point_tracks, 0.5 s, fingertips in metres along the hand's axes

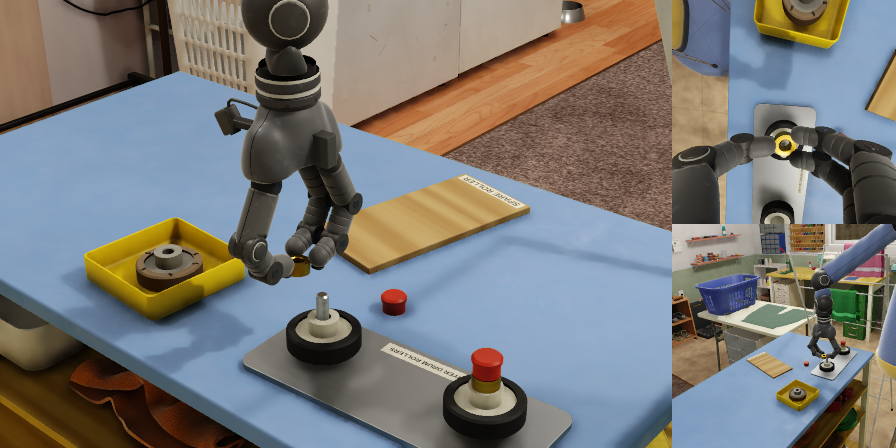R -39 42 1110, 2 88 47, 62 -38 69, 15, tips 0 -21 158, 15 17 160, -15 17 161. Base. Camera 654, -2 -88 -47
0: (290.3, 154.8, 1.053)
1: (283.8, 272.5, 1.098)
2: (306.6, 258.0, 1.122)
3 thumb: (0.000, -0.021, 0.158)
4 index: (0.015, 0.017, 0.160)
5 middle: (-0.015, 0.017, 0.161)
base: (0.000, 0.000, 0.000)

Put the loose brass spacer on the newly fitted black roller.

0: (326.8, 166.9, 1.029)
1: (323.4, 283.6, 1.078)
2: (336.6, 274.7, 1.092)
3 thumb: (0.000, -0.017, 0.156)
4 index: (0.015, 0.014, 0.158)
5 middle: (-0.015, 0.011, 0.158)
